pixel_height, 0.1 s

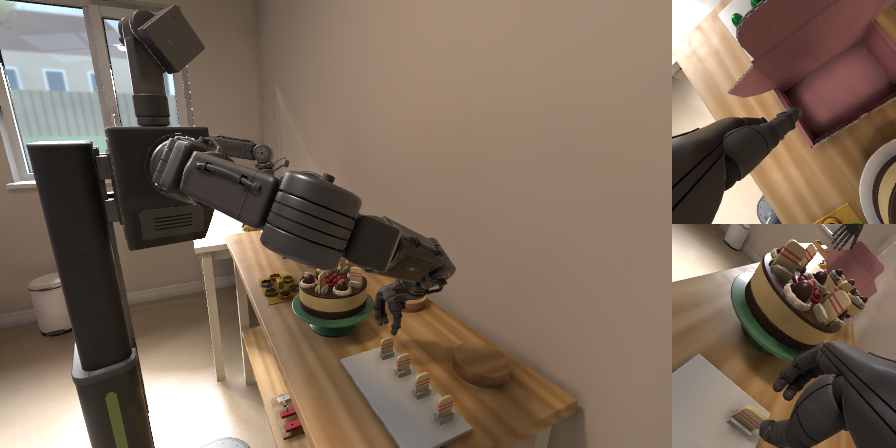R 110 401 625, 0 100 0, -42 0 91, 28, tips 13 19 105, 20 59 105, 5 60 105, -9 34 55, -18 33 50. L -229 275 1214, 36 71 -61, 35 -71 -62, 11, tips 58 -74 73, 25 -94 100, 5 -101 106, -16 -95 100, -35 -81 87. Base. Camera 486, 0 27 96, 100 0 0

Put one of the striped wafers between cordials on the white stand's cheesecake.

R387328075500501500489t500506500i500495500m500495500r500500500l500500500 L274206211500500500499t500500500i500501501m500500500r500501501l500500500
